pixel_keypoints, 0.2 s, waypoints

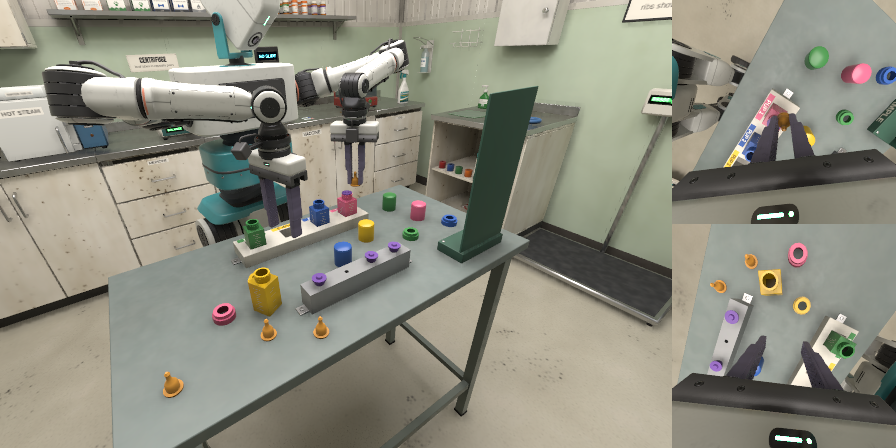R -116 4 707, 4 87 49, -76 -30 57, 66. L 58 -133 937, 4 87 49, 97 9 -24, 21. Base. Camera 485, -3 -87 -49

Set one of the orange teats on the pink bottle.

R430446443453532448425515446 L510377497516438498506437496 B500500500
